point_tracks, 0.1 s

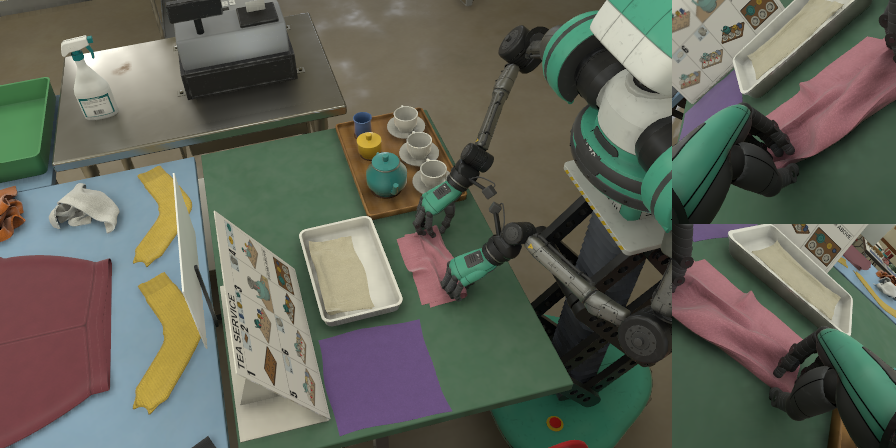R 261 18 1687, 5 74 67, -94 26 -22, 21, tips 15 32 124, 21 58 125, 4 78 126, -13 60 122, -28 63 109. L 297 148 1564, 2 65 76, 99 -12 8, 13, tips 16 -32 124, 21 -57 125, 4 -63 125, -13 -61 121, -28 -62 109. Base. Camera 1282, -7 -68 -73
0: (438.2, 194.4, 1.606)
1: (442.6, 227.8, 1.692)
2: (428.2, 232.0, 1.683)
3: (0.015, 0.032, 0.124)
4: (0.021, 0.058, 0.125)
5: (0.004, 0.078, 0.126)
6: (-0.013, 0.060, 0.122)
7: (-0.028, 0.063, 0.109)
10: (465.4, 253.9, 1.472)
11: (465.4, 283.5, 1.565)
12: (451.9, 285.3, 1.562)
13: (0.016, -0.032, 0.124)
14: (0.021, -0.057, 0.125)
15: (0.004, -0.063, 0.125)
16: (-0.013, -0.061, 0.121)
17: (-0.028, -0.062, 0.109)
base: (0.000, 0.000, 0.000)

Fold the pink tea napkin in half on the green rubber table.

0: (440.1, 194.6, 1.610)
1: (443.4, 228.3, 1.695)
2: (430.7, 231.8, 1.687)
3: (0.015, 0.034, 0.124)
4: (0.021, 0.053, 0.125)
5: (0.004, 0.077, 0.125)
6: (-0.013, 0.055, 0.122)
7: (-0.028, 0.058, 0.109)
10: (467.5, 254.3, 1.475)
11: (466.0, 284.1, 1.568)
12: (454.9, 285.5, 1.565)
13: (0.015, -0.033, 0.124)
14: (0.021, -0.053, 0.126)
15: (0.004, -0.058, 0.125)
16: (-0.013, -0.056, 0.121)
17: (-0.027, -0.056, 0.109)
